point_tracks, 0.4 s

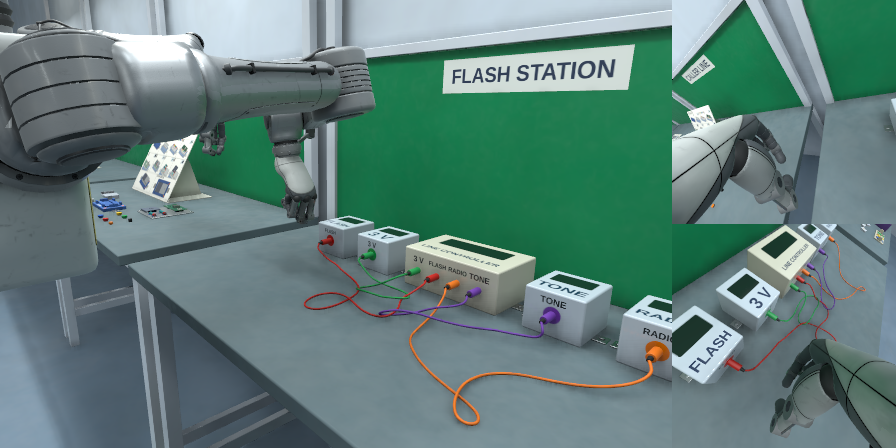R -99 -18 1095, -26 75 60, 56 63 -54, 8, tips 17 33 122, 18 69 123, 6 47 79, -11 43 71. L -306 -177 1172, 5 97 23, -16 24 -96, 9, tips 17 -33 122, 18 -69 124, 7 -47 80, -11 -43 71. Base. Camera 376, 0 -97 -25
0: (304.5, 174.3, 1.022)
1: (290.2, 211.8, 1.102)
2: (296.4, 219.2, 1.087)
3: (0.017, 0.033, 0.122)
4: (0.018, 0.069, 0.123)
5: (0.006, 0.047, 0.079)
6: (-0.011, 0.043, 0.071)
10: (209.2, 104.8, 1.144)
11: (212.2, 154.0, 1.158)
12: (216.8, 152.9, 1.186)
13: (0.017, -0.033, 0.122)
14: (0.018, -0.069, 0.124)
15: (0.007, -0.047, 0.080)
16: (-0.011, -0.043, 0.071)
base: (0.000, 0.000, 0.000)

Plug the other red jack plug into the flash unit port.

0: (303.5, 173.6, 1.021)
1: (289.0, 211.3, 1.101)
2: (295.2, 218.8, 1.085)
4: (0.018, 0.068, 0.123)
5: (0.006, 0.047, 0.080)
10: (209.3, 104.9, 1.144)
11: (212.3, 154.1, 1.158)
12: (216.9, 153.0, 1.186)
13: (0.018, -0.033, 0.122)
